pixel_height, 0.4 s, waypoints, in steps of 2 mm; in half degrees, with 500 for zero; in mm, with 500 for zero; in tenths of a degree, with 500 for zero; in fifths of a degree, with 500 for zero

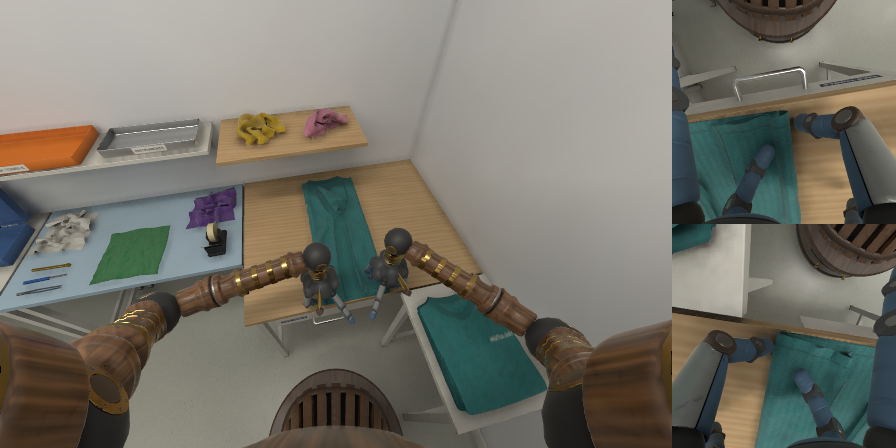R 183 893 407, 0 100 0, -92 0 39, 44, tips 0 -32 179, 144 0 159, 0 32 179, -146 0 158. L -53 893 357, 0 100 0, -68 0 -74, 43, tips 0 31 179, 146 0 158, 0 -31 179, -146 0 158. Base. Head 0 52. Camera 1698, 0 79 61, 100 0 0

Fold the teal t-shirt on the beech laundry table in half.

R382282400500500500501t500499500i503500497m500500500r500500500 L321294400500500500501t500500500i500500500m500499499r500500500 E500500
